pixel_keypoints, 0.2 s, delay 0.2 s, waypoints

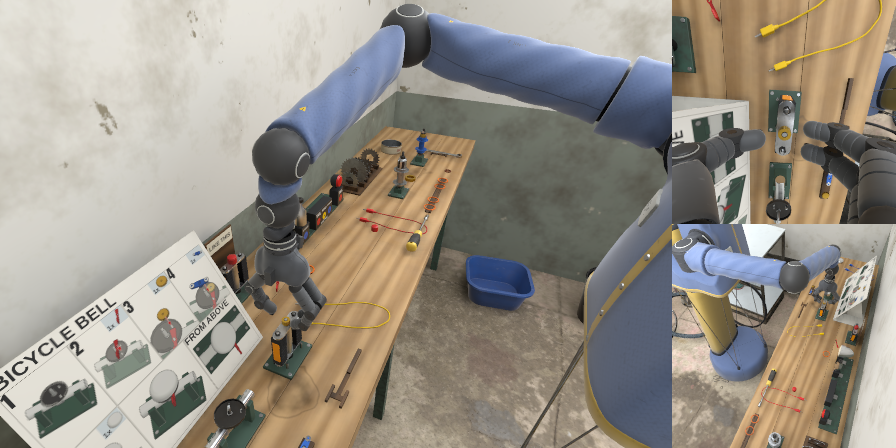R -106 192 823, -2 85 53, 91 23 -34, 43, tips 0 -34 161, 15 32 163, -15 32 164. Base. Camera 736, 2 -84 -54

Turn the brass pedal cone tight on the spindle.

R449569498432625505472647491t500483516i500518515m500518515 B500500500
